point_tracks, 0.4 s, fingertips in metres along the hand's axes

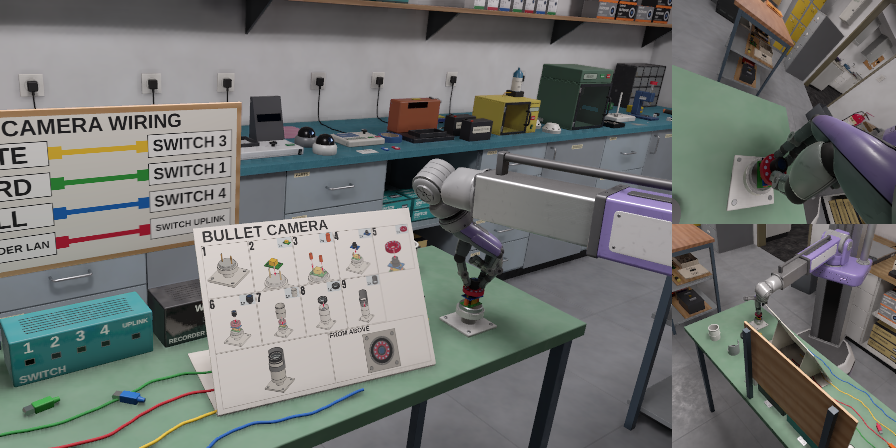R 275 110 1221, -8 93 35, 99 5 10, 14, tips 14 33 122, 24 62 122, 6 61 122, -8 28 65, -17 31 56. Base. Camera 604, 8 -94 -35
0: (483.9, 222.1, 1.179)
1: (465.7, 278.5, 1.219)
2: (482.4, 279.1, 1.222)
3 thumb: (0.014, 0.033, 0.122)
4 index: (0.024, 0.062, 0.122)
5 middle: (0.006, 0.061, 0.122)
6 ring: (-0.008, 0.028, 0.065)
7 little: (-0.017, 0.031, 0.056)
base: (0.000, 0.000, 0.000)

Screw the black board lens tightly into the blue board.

0: (483.7, 222.4, 1.179)
1: (469.2, 278.8, 1.221)
2: (479.6, 279.7, 1.221)
3 thumb: (0.017, 0.047, 0.118)
4 index: (0.022, 0.056, 0.121)
5 middle: (0.006, 0.056, 0.120)
6 ring: (-0.008, 0.028, 0.063)
7 little: (-0.016, 0.031, 0.058)
